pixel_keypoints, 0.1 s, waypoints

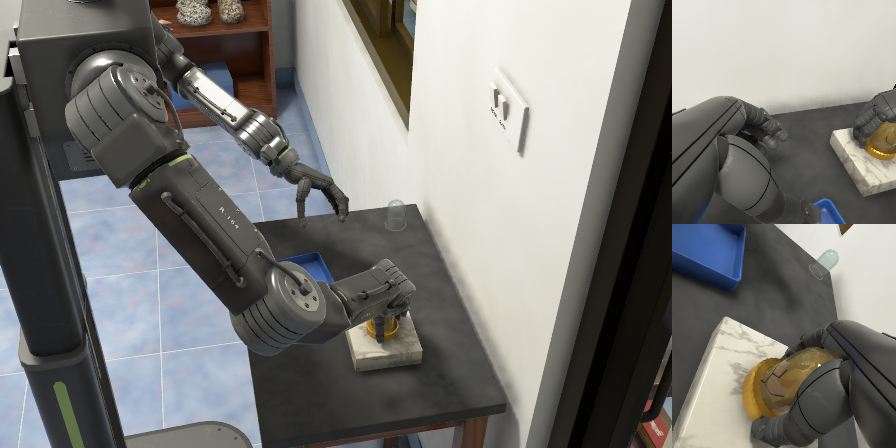R 83 181 1450, 0 80 60, 16 -59 79, 50, tips 13 9 105, 17 72 105, 3 71 105, -11 65 102, -23 66 92. L -25 -9 1532, 16 98 -7, -97 15 -19, 62, tips 13 -2 105, 18 -76 105, 3 -77 105, -10 -77 102, -24 -79 90. Base. Camera 1088, 0 -79 -62

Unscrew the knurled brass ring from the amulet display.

R547574499557661509534638492t502529493i500480497m500491499r500500500 L476399500463496500508486500t500500500i500500500m500500500r500500500 B500499500
